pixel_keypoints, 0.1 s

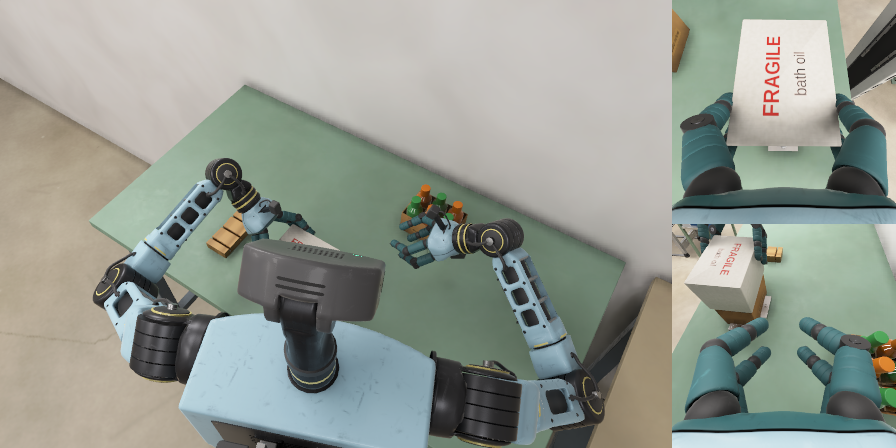R 147 36 1171, -72 5 69, 44 -73 52, 31, tips 19 -24 131, 19 24 131, -19 23 131, -19 -24 131. L -102 56 1209, 60 73 34, -56 68 -47, 97, tips 18 57 132, 19 -57 132, -19 -58 132, -19 58 132. Base. Camera 1141, -2 -58 -81

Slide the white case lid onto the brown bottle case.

R616521500t500500500i500500500m500500500r500500500 L418477502439561504467513498t500494502i500510502m500513503r500487503 B500500500
